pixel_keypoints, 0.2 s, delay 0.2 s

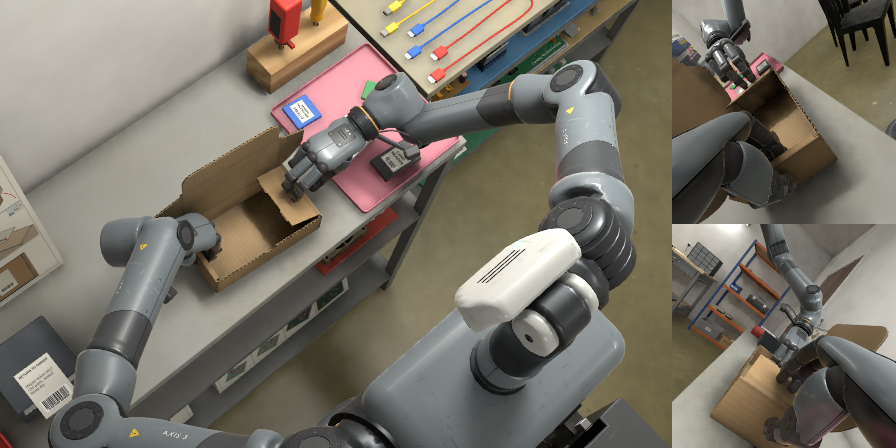R -54 -62 1630, -54 61 58, -59 20 -78, 40, tips 17 18 123, 26 76 125, 6 74 124, -13 40 66. L -235 59 1595, -11 39 91, -78 53 -33, 3, tips 16 -39 123, 25 -59 124, 6 -59 124, -14 -42 57. Camera 1544, 11 -39 -92

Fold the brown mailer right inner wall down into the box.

R487391488478442500450461506t500500500i500500500m500502501r500500500 L361511502358556502367547501t505472487i499513495m500513495r500501500
